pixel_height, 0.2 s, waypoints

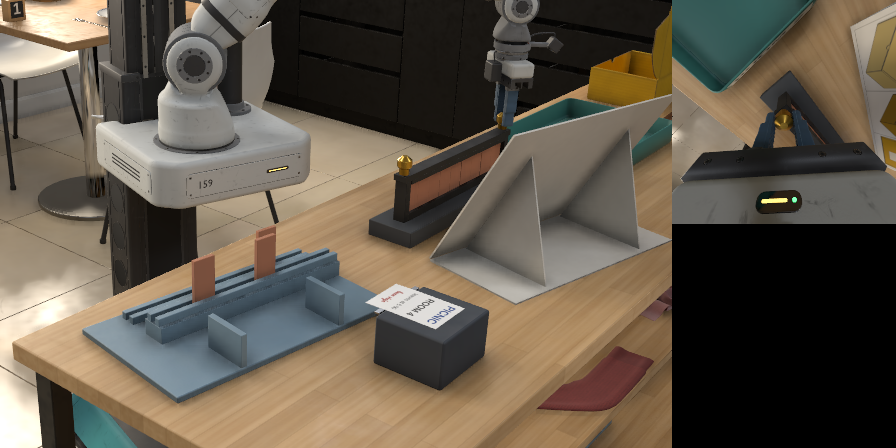R 352 590 1896, -1 100 0, 30 0 -95, 24. Base. Camera 732, 2 40 92, 100 -4 0

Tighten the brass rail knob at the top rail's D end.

R503116143500500499512 B500500500
